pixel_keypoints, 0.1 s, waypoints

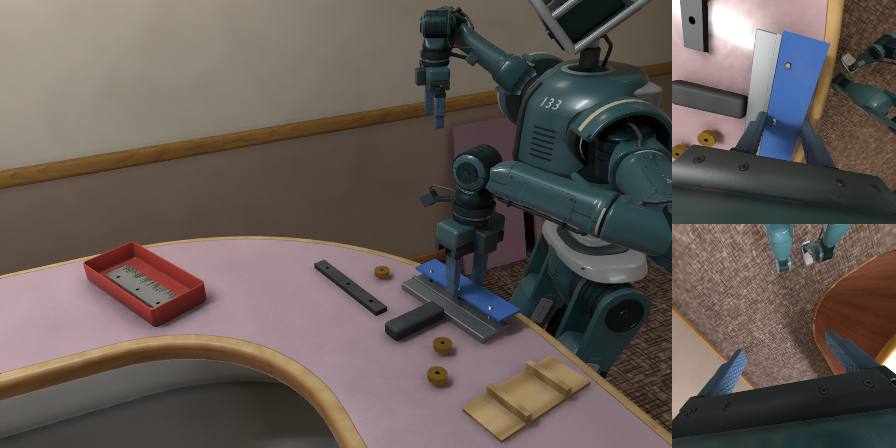R 234 -259 1399, 5 89 45, 5 45 -89, 110. L 219 99 993, 1 90 44, 83 -25 50, 48. Base. Camera 590, -5 -89 -45

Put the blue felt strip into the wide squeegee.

R597262500 L633499505640585503614602506 B500500500
